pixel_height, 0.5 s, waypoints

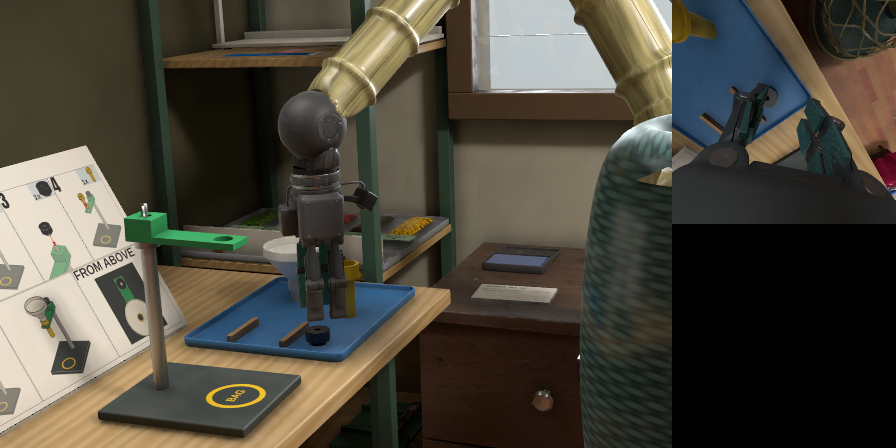R -41 413 1284, 0 100 0, 20 0 -98, 50. Camera 487, -1 24 97, 100 5 0

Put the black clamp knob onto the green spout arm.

R314291078499565500500
